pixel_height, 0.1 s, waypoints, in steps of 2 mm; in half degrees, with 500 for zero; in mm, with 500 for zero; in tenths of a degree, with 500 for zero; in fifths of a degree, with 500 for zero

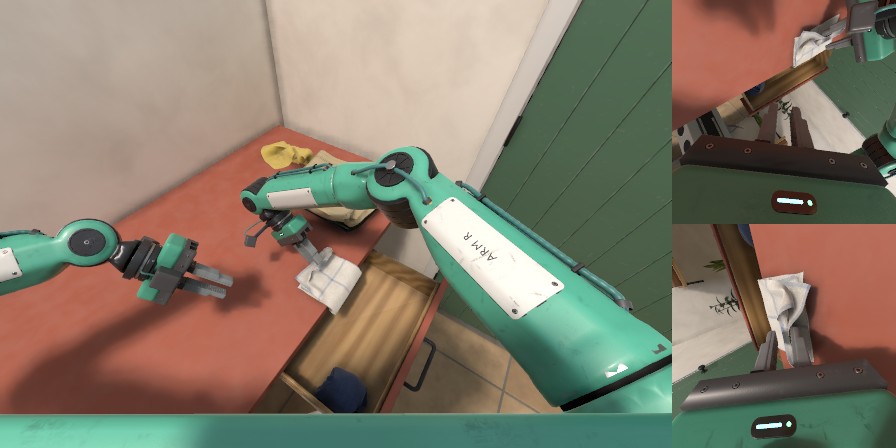R -53 578 393, 60 68 -41, -57 73 38, 19. L -216 464 254, 76 65 0, 54 -64 54, 18. Base. Head 0 48. Camera 1444, 0 75 67, 100 0 0

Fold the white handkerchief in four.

R305249444501500501500 L222285490500499500500 B500500499 E496500
